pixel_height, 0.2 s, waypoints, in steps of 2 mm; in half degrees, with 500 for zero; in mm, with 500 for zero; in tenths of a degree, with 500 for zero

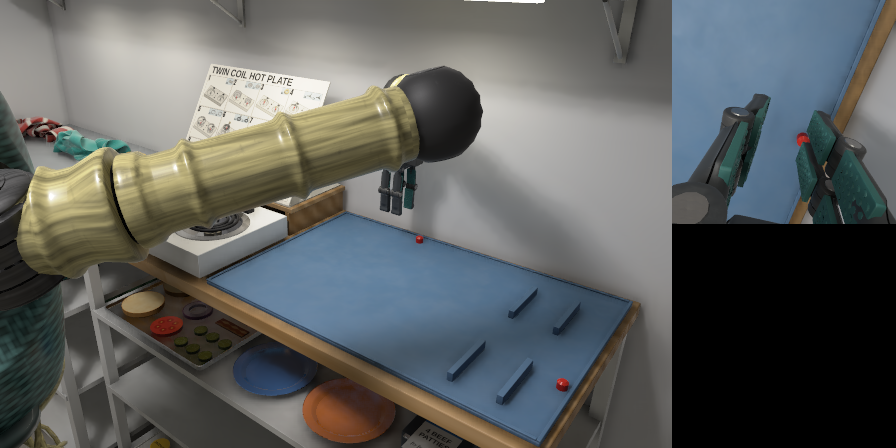R 135 475 1181, -1 100 0, 62 1 78, 36. Base. Camera 1444, 0 41 91, 100 0 0

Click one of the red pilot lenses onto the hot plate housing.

R414205478500499498501 B500500500
